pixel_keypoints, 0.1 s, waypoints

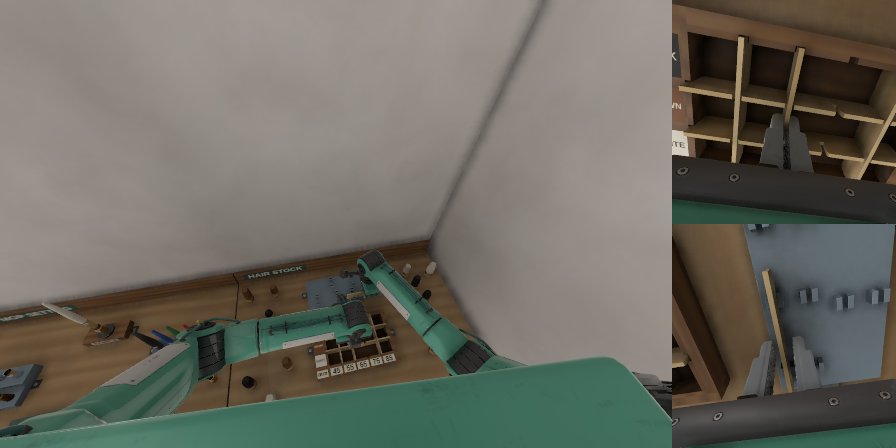R 117 270 905, 0 68 74, -20 -72 66, 19. L 52 399 780, 0 68 73, 98 -15 14, 3. Base. Head -6 47. Camera 881, 0 -68 -73

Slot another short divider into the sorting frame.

R531577499529603506528596492 L516654500519670501509674499 B500500500 E498500
